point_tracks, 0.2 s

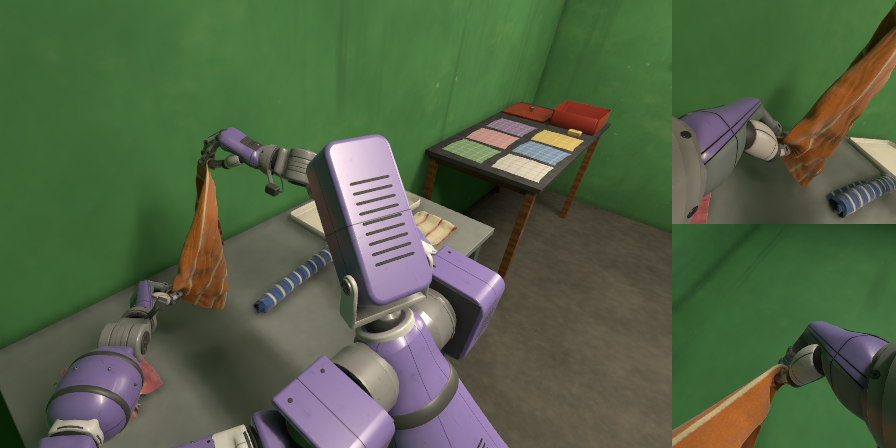R -288 -139 880, -83 29 48, -48 -80 -35, 0, tips 15 39 125, 21 50 126, 4 49 125, -12 47 122. L -369 161 926, 41 9 91, 75 54 -39, 0, tips 13 -45 124, 21 -52 126, 2 -47 124, -12 -47 122. Base. Camera 1702, 5 -83 -56
0: (244.1, 139.4, 0.823)
1: (207.6, 164.2, 0.884)
2: (202.2, 156.5, 0.877)
3: (0.015, 0.039, 0.125)
4: (0.021, 0.050, 0.126)
5: (0.004, 0.049, 0.125)
6: (-0.012, 0.047, 0.122)
10: (131.6, 296.0, 0.817)
11: (179.1, 294.8, 0.922)
12: (174.0, 289.6, 0.930)
13: (0.013, -0.045, 0.124)
14: (0.021, -0.052, 0.126)
15: (0.002, -0.047, 0.124)
16: (-0.012, -0.047, 0.122)
base: (0.000, 0.000, 0.000)

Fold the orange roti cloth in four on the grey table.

0: (248.2, 139.0, 0.835)
1: (213.7, 164.1, 0.900)
2: (208.4, 156.5, 0.893)
3: (0.019, 0.076, 0.107)
4: (0.018, 0.029, 0.116)
5: (0.005, 0.040, 0.120)
10: (127.0, 288.4, 0.800)
11: (170.8, 291.2, 0.910)
12: (165.6, 285.5, 0.917)
13: (0.020, -0.076, 0.107)
14: (0.019, -0.030, 0.116)
15: (0.004, -0.040, 0.120)
16: (-0.012, -0.048, 0.122)
